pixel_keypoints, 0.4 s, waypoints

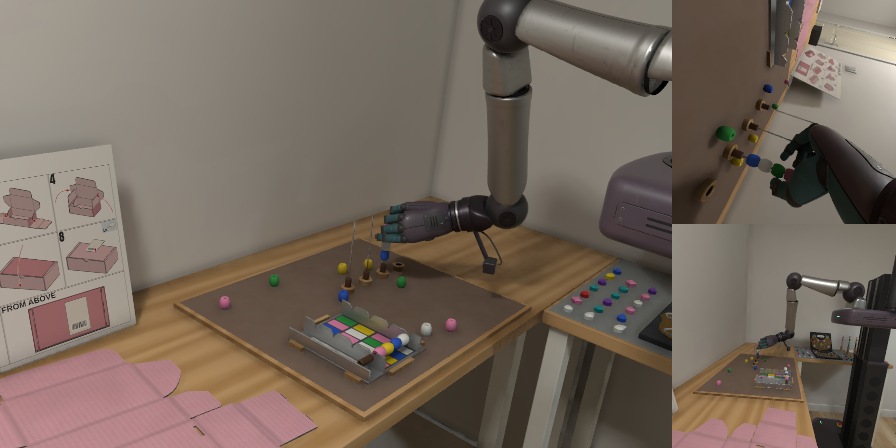R 106 21 1356, -57 10 81, -80 14 -58, 16, tips 15 26 124, 15 69 125, 6 44 74, -10 40 66, -21 39 59. Base. Camera 593, 9 -93 -35

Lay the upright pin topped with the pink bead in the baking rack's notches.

R592507502557513500546516503t500505500i500495500m500499499r500500499l500500500 B500500500
